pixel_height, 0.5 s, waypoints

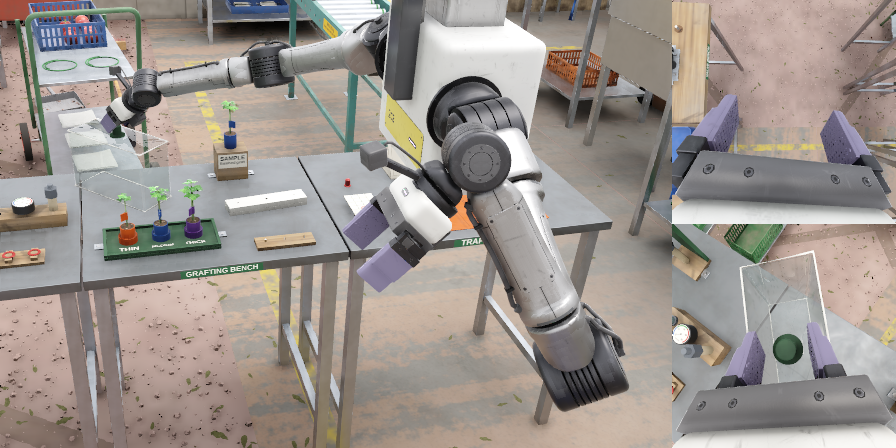R -540 811 1852, -61 71 36, 51 0 86, 50. L 64 493 767, -68 71 -16, -15 7 99, 94. Camera 1020, 3 51 86, 100 -5 0

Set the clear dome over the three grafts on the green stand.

R114125197500500500500 L366253527500500500500
